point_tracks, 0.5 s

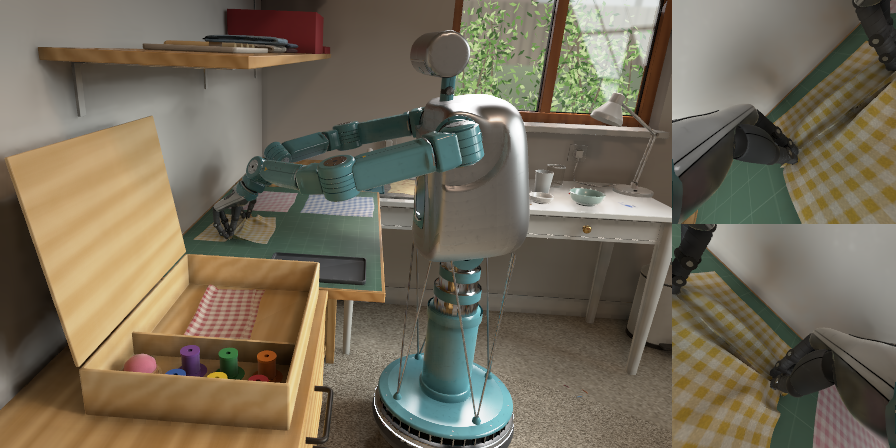R -297 -33 1648, -4 94 33, -100 -7 6, 0, tips 15 38 125, 24 50 125, 5 49 125. L -313 27 1470, -4 95 32, 100 6 -6, 0, tips 16 -40 126, 24 -46 124, 8 -50 126. Base. Camera 532, 4 -95 -32
0: (243.4, 177.0, 1.609)
1: (247.1, 213.0, 1.648)
2: (241.0, 212.6, 1.649)
3: (0.015, 0.038, 0.125)
4: (0.024, 0.050, 0.125)
5: (0.005, 0.049, 0.125)
10: (226.4, 192.6, 1.431)
11: (231.0, 232.6, 1.469)
12: (224.2, 232.1, 1.470)
13: (0.016, -0.040, 0.126)
14: (0.024, -0.046, 0.124)
15: (0.008, -0.050, 0.126)
base: (0.000, 0.000, 0.000)

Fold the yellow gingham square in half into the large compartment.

0: (243.3, 168.7, 1.600)
1: (247.0, 205.1, 1.639)
2: (240.9, 204.7, 1.640)
3: (0.017, 0.058, 0.118)
4: (0.021, 0.039, 0.122)
5: (0.006, 0.043, 0.122)
10: (226.2, 183.3, 1.421)
11: (230.8, 223.8, 1.460)
12: (224.0, 223.3, 1.461)
13: (0.017, -0.063, 0.118)
14: (0.021, -0.039, 0.122)
15: (0.005, -0.040, 0.121)
